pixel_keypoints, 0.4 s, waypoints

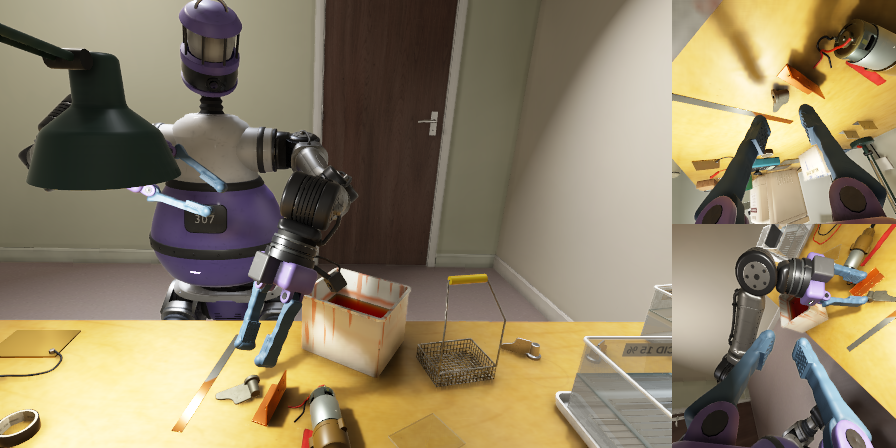R -189 -41 586, 87 47 13, -48 88 0, 24. L -105 164 521, -34 94 -8, 66 17 -73, 38. Camera 386, 4 -95 -31

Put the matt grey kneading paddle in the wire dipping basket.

R300400500 L446607506426748506405718506
